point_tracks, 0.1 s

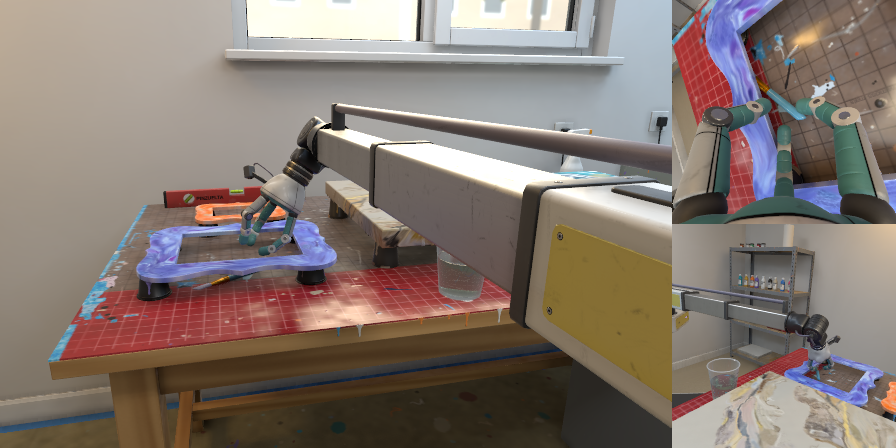R -166 37 960, -54 84 -1, 53 35 78, 33, tips 0 -25 147, 21 12 147, -21 13 147. Camera 369, 0 -96 -28
0: (285.0, 191.1, 0.962)
1: (244.0, 236.8, 0.940)
2: (261.5, 245.2, 0.981)
3: (0.000, -0.025, 0.147)
4: (0.021, 0.012, 0.147)
5: (-0.021, 0.013, 0.147)

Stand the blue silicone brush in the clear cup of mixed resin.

0: (285.2, 204.9, 0.970)
1: (244.3, 250.3, 0.947)
2: (261.7, 258.2, 0.989)
